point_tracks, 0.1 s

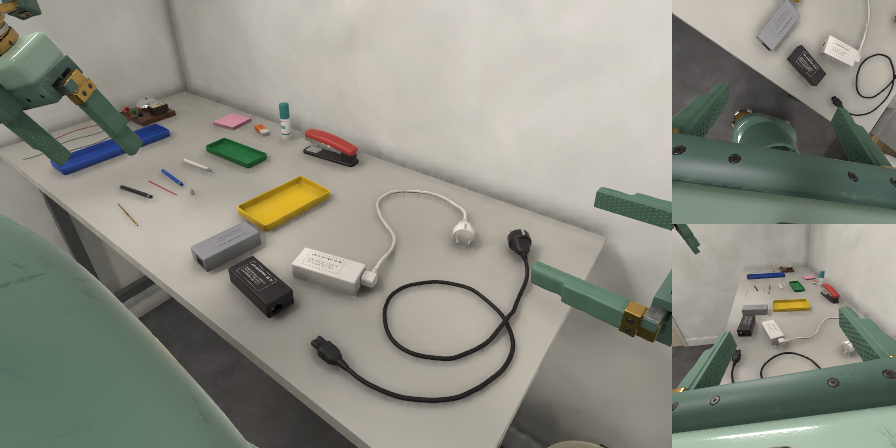R 223 11 389, -66 -35 66, 71 -57 41, 110. L -279 -87 486, 35 58 74, 91 -4 -41, 110. Camera 475, -2 -81 -58
0: (751.5, 296.6, 0.310)
1: (542.8, 279.6, 0.363)
2: (611.4, 196.9, 0.416)
10: (-9.3, 55.4, 0.398)
11: (131.2, 140.0, 0.460)
12: (53.9, 152.6, 0.513)

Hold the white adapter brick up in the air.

0: (751.4, 296.8, 0.310)
1: (544.4, 278.0, 0.364)
2: (610.3, 198.5, 0.415)
10: (-8.4, 55.7, 0.399)
11: (130.2, 140.4, 0.461)
12: (55.9, 152.5, 0.513)
